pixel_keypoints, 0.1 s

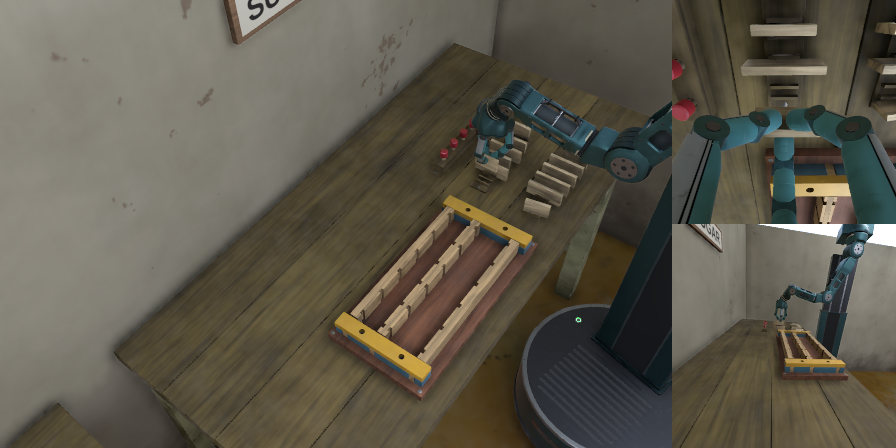R 381 -173 1622, 7 64 77, 34 71 -62, 9, tips 0 -11 151, 10 6 150, -14 8 152. Base. Camera 1260, -7 -64 -77

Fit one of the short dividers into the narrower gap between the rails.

R655340494647391493651399496t500504498i495499497m511493494 B500500500
